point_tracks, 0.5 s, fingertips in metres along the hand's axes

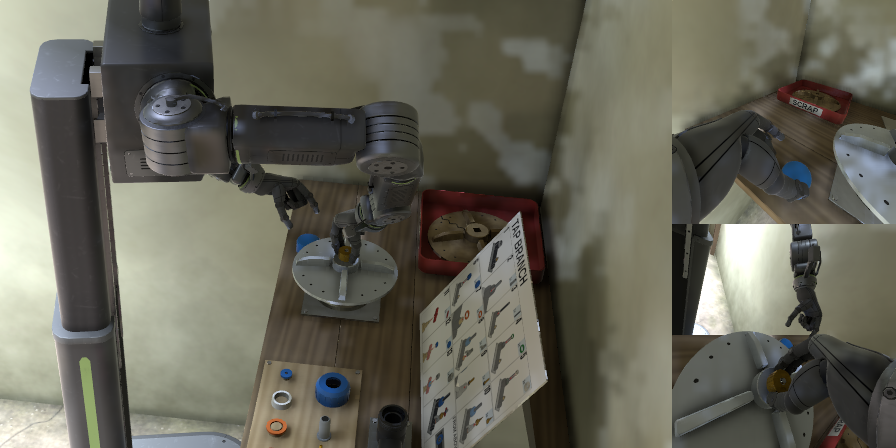R 18 54 1913, -7 81 59, -55 -52 65, 25, tips 12 18 104, 20 54 106, 6 56 105, -9 34 55, -18 33 50. L -69 -16 2052, 50 86 1, -68 40 -61, 43, tips 13 -1 105, 13 -77 106, 5 -36 62, -9 -34 55, -18 -33 50. Base. Camera 1279, 6 -80 -59
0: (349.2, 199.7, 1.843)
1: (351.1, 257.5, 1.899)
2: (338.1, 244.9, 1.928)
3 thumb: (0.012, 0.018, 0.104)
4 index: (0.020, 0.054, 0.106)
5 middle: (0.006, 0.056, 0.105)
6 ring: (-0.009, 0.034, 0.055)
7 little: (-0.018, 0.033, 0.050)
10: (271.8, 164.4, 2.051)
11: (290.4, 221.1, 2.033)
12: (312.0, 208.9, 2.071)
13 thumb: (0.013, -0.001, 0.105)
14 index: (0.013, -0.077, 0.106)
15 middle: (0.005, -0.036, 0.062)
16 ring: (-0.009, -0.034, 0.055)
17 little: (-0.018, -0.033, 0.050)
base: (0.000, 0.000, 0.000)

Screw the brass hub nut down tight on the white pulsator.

0: (349.3, 199.6, 1.842)
1: (340.7, 254.1, 1.905)
2: (349.4, 247.3, 1.923)
3 thumb: (0.014, 0.032, 0.101)
4 index: (0.019, 0.046, 0.104)
5 middle: (0.005, 0.050, 0.103)
6 ring: (-0.009, 0.034, 0.051)
7 little: (-0.017, 0.033, 0.046)
10: (271.8, 164.6, 2.050)
11: (290.3, 221.5, 2.032)
12: (312.1, 209.1, 2.070)
16 ring: (-0.009, -0.034, 0.054)
